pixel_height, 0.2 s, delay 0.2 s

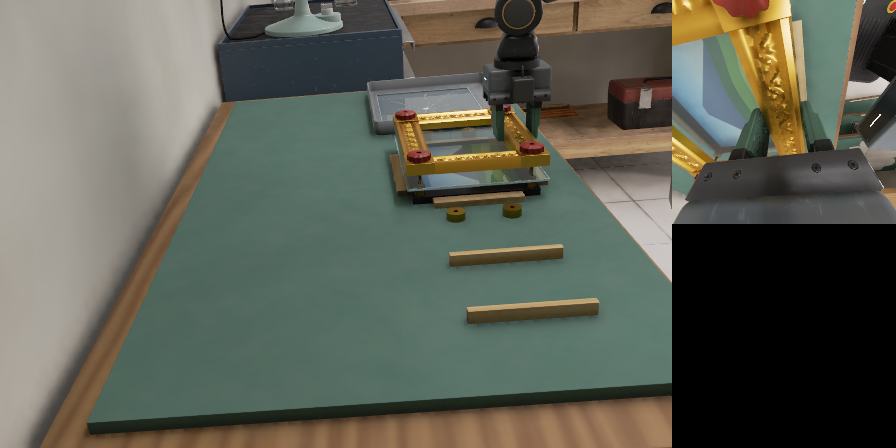R 258 368 1106, 0 100 0, 100 0 0, 41. Base. Camera 448, -3 42 91, 100 8 0

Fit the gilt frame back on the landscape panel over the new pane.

R514138064500500501490 B500500500
